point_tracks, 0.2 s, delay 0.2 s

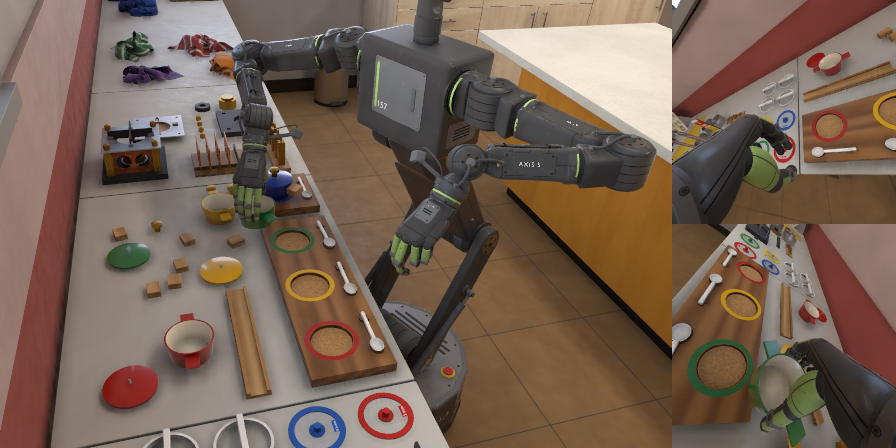R -198 -45 1512, -4 82 57, -10 56 -82, 91, tips 15 -9 124, 22 97 125, 4 98 125, -13 95 122, -27 90 109. L 144 76 1157, -4 83 56, 75 -34 56, 23, tips 15 -28 124, 24 -66 126, 6 -65 125, -10 -40 66, -21 -39 59. Base. Camera 936, 4 -83 -56
0: (255.2, 163.5, 1.444)
1: (261.4, 193.7, 1.558)
2: (252.5, 217.3, 1.467)
3: (0.015, -0.009, 0.124)
4: (0.022, 0.097, 0.125)
5: (0.004, 0.098, 0.125)
6: (-0.013, 0.095, 0.122)
7: (-0.027, 0.090, 0.109)
10: (416.3, 210.5, 1.090)
11: (416.6, 258.1, 1.169)
12: (401.5, 266.6, 1.145)
13: (0.015, -0.028, 0.124)
14: (0.024, -0.066, 0.126)
15: (0.006, -0.065, 0.125)
16: (-0.010, -0.040, 0.066)
17: (-0.021, -0.039, 0.059)
base: (0.000, 0.000, 0.000)

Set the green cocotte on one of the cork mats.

0: (279.8, 171.6, 1.431)
1: (276.9, 203.1, 1.537)
2: (284.3, 223.9, 1.461)
3: (0.015, 0.039, 0.125)
4: (0.020, 0.073, 0.127)
5: (0.005, 0.080, 0.124)
6: (-0.012, 0.089, 0.122)
7: (-0.028, 0.092, 0.108)
10: (416.6, 210.7, 1.090)
11: (416.9, 258.3, 1.169)
12: (401.7, 266.7, 1.145)
13: (0.015, -0.027, 0.124)
17: (-0.021, -0.040, 0.059)
